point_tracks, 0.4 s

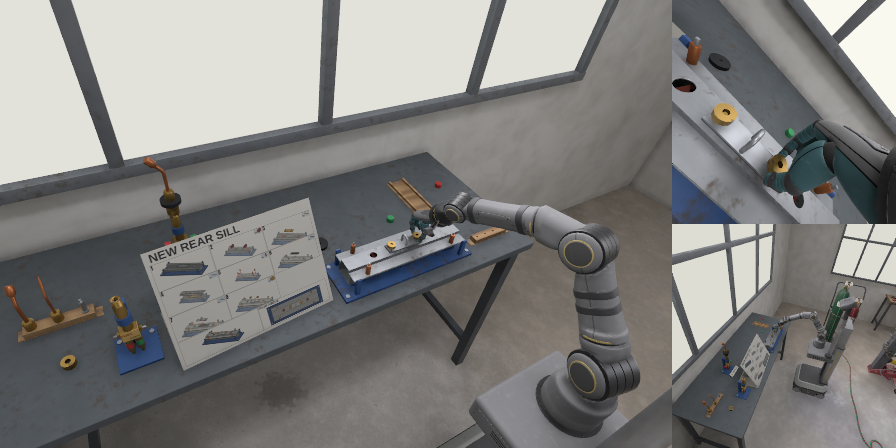R 243 33 1269, -7 73 68, -46 -62 63, 13, tips 13 22 105, 13 58 106, 6 38 59. Base. Camera 960, 7 -74 -67
0: (424.4, 203.5, 1.188)
1: (419.2, 237.7, 1.258)
2: (412.7, 230.6, 1.279)
3: (0.013, 0.022, 0.105)
4: (0.013, 0.058, 0.106)
5: (0.006, 0.038, 0.059)
base: (0.000, 0.000, 0.000)

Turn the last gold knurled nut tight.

0: (424.4, 203.5, 1.188)
1: (419.0, 237.5, 1.259)
2: (412.9, 230.8, 1.279)
3: (-0.001, 0.024, 0.105)
4: (0.026, 0.055, 0.106)
5: (0.006, 0.038, 0.058)
